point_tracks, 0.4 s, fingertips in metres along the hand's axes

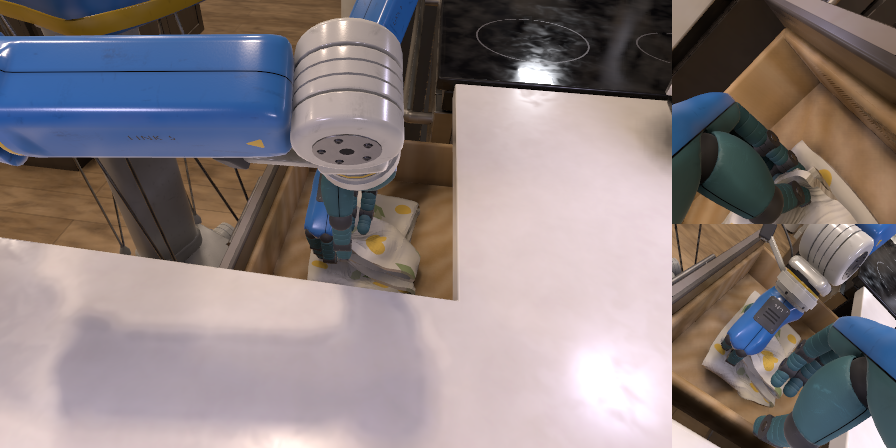R 14 11 494, -2 79 61, 24 -59 77, 30, tips 15 24 125, 21 69 126, 4 70 125. L -15 40 681, 2 65 76, 18 -75 63, 2, tips 15 -30 124, 22 -48 125, 4 -46 126. Base. Camera 1289, 0 -72 -69
0: (353.6, 130.1, 0.420)
1: (343.0, 248.6, 0.475)
2: (353.6, 219.5, 0.514)
3 thumb: (0.015, 0.024, 0.125)
4 index: (0.021, 0.069, 0.126)
5 middle: (0.004, 0.070, 0.125)
10: (321.5, 193.1, 0.589)
11: (326.4, 244.5, 0.688)
12: (323.5, 256.6, 0.673)
13 thumb: (0.015, -0.030, 0.124)
14 index: (0.022, -0.048, 0.125)
15 middle: (0.004, -0.046, 0.126)
base: (0.000, 0.000, 0.000)

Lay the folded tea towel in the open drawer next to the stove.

0: (353.5, 130.2, 0.420)
1: (342.8, 248.9, 0.475)
2: (353.5, 219.6, 0.514)
3 thumb: (0.015, 0.024, 0.124)
5 middle: (0.004, 0.070, 0.126)
10: (315.9, 207.0, 0.582)
11: (322.1, 255.4, 0.682)
12: (319.4, 266.8, 0.669)
13 thumb: (0.020, -0.069, 0.106)
14 index: (0.018, -0.022, 0.110)
15 middle: (0.006, -0.034, 0.118)
